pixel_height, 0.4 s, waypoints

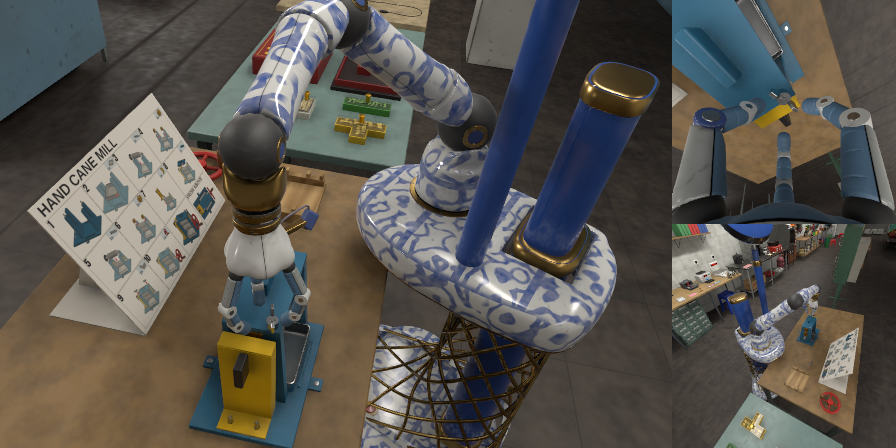R -55 569 470, 5 99 -13, 28 -14 -95, 48, tips 0 -32 147, 28 16 146, -28 16 147. Base. Camera 807, 5 65 76, 100 -8 0

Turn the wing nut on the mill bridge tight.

R265316229515485505499t500500500i499500500m500500500 B500500500
